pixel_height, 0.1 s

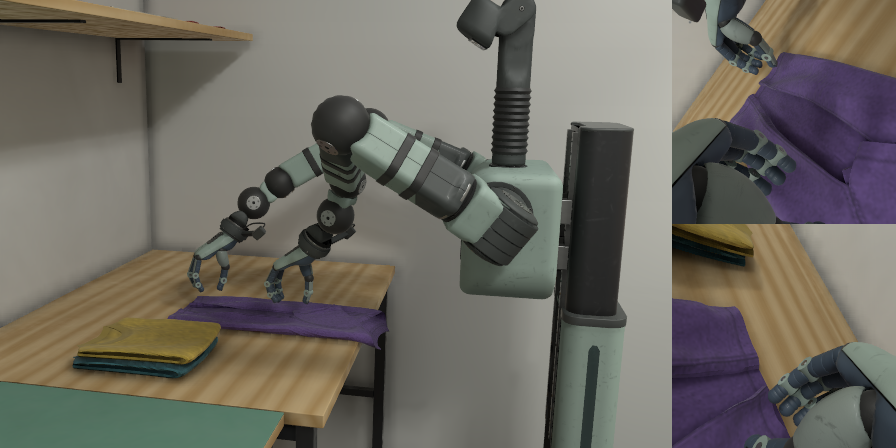R -262 446 1493, 1 100 -6, -96 -1 -27, 27, tips 12 20 104, 17 59 105, 3 59 105, -11 60 102. L -79 430 1379, 2 100 4, 94 -1 -35, 42, tips 13 -12 105, 17 -66 105, 3 -66 105, -11 -66 102. Base. Camera 497, 0 20 98, 100 -2 0

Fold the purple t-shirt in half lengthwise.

R208285048498509500504t500498500i500502500m500502500r500502500 L273295068501502500498t500497500i500502500m500501500r500500500 B500500500
